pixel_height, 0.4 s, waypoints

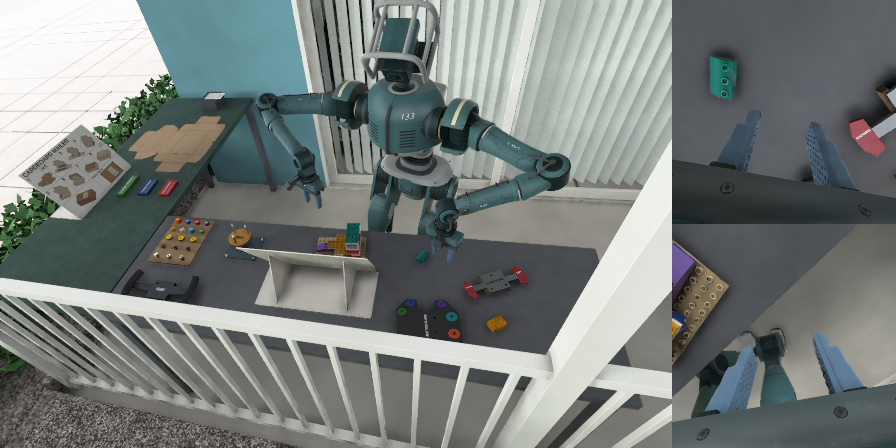R -223 1013 1132, 0 100 0, -74 0 67, 56. L 230 1038 832, 0 100 0, 75 0 -67, 46. Base. Camera 1129, -9 71 70, 99 13 0

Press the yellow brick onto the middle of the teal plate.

R313201117500500500500 L441253091 B476561423
